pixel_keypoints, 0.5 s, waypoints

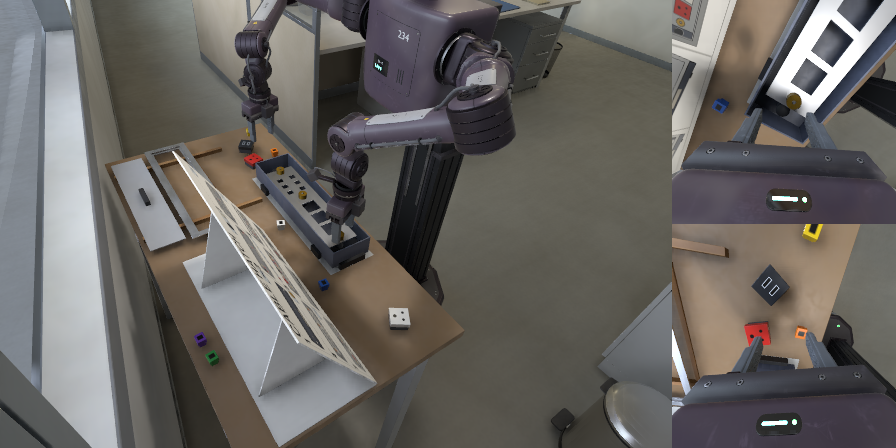R -241 -295 1366, -6 72 69, 68 -47 56, 62. L 18 16 1065, -6 73 68, 49 -58 66, 62. Base. Camera 830, 6 -73 -69

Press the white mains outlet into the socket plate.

R423313500 L535493435522530443536566439 B501500500
